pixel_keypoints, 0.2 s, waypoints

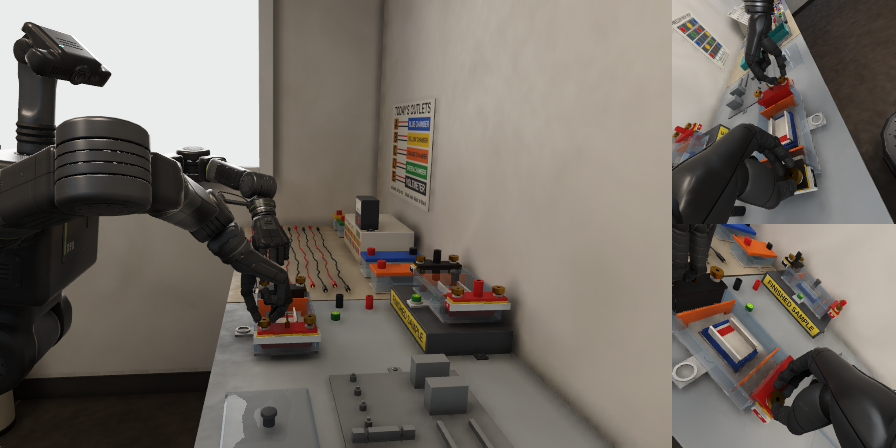R -134 170 934, -3 98 19, 92 -5 39, 14, tips 15 33 124, 24 64 127, 6 61 125, -10 40 66, -22 39 60. L -169 119 1175, -2 98 20, -41 -20 89, 11, tips 14 -33 125, 24 -60 125, 6 -57 124, -10 -40 66, -22 -39 60. Base. Camera 442, 3 -98 -19

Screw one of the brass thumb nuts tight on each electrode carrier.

R428544503422633518435637490t501500500i499496498m500500500r500499499l500500500 L428503502432574504424580498t501500499i500499500m500488505r500500500l500500500 B501500500
